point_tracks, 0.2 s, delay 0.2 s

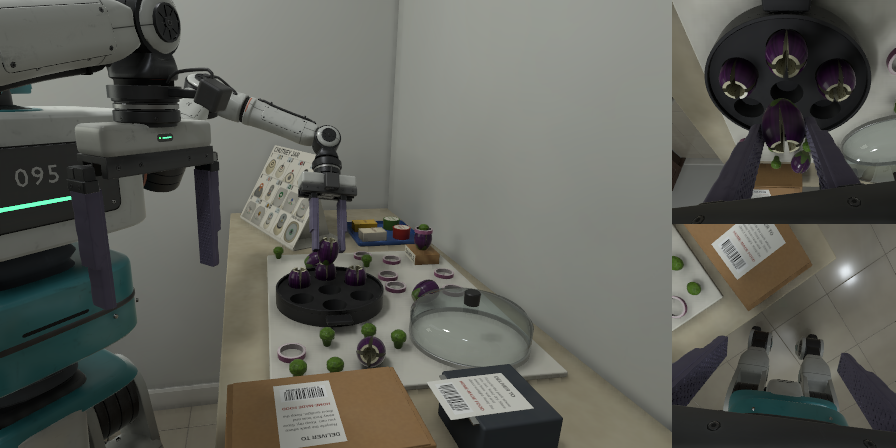R -195 55 502, -2 96 28, -52 23 -82, 128. L -16 49 985, 3 95 -31, 96 7 29, 48. Base. Camera 455, 2 -96 -28
0: (151.5, 165.6, 0.468)
1: (210.8, 253.2, 0.563)
2: (98.6, 295.9, 0.441)
10: (326.6, 194.5, 1.022)
11: (342.4, 246.0, 0.995)
12: (312.8, 244.4, 0.976)
base: (0.000, 0.000, 0.000)

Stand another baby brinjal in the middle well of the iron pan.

0: (151.5, 165.7, 0.468)
1: (210.9, 253.3, 0.563)
2: (98.7, 296.0, 0.441)
10: (325.3, 213.6, 1.011)
11: (344.1, 264.2, 0.973)
12: (314.3, 265.3, 0.963)
